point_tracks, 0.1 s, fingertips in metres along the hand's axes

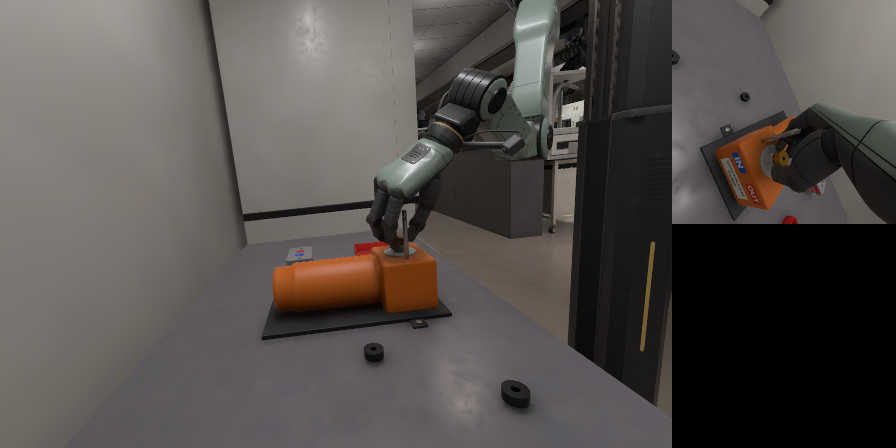R 116 20 537, -6 87 48, -89 17 -42, 23, tips 20 36 148, 30 78 149, 7 77 149, -13 50 70. Camera 260, -10 -98 -19
0: (412.3, 169.6, 0.479)
1: (409.7, 232.1, 0.546)
2: (390.5, 236.7, 0.528)
3 thumb: (0.020, 0.036, 0.148)
4 index: (0.030, 0.078, 0.149)
5 middle: (0.007, 0.077, 0.149)
6 ring: (-0.013, 0.050, 0.070)

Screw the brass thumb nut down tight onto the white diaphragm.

0: (416.9, 168.4, 0.486)
1: (404.6, 232.2, 0.546)
2: (395.1, 235.5, 0.529)
3 thumb: (0.020, 0.041, 0.147)
4 index: (0.030, 0.077, 0.149)
5 middle: (0.008, 0.076, 0.149)
6 ring: (-0.013, 0.048, 0.079)
